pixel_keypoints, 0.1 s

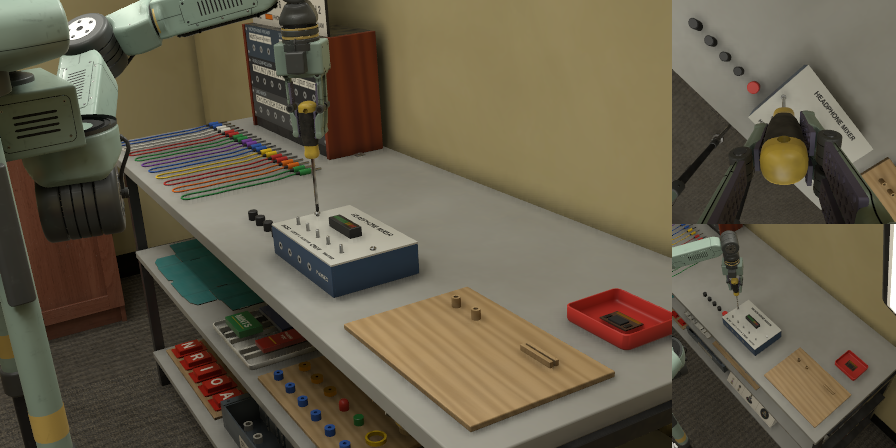R -48 -172 1503, 8 94 34, 97 1 -26, 30. Base. Camera 576, -8 -94 -34

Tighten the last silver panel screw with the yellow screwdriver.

R467250500463354494484350507
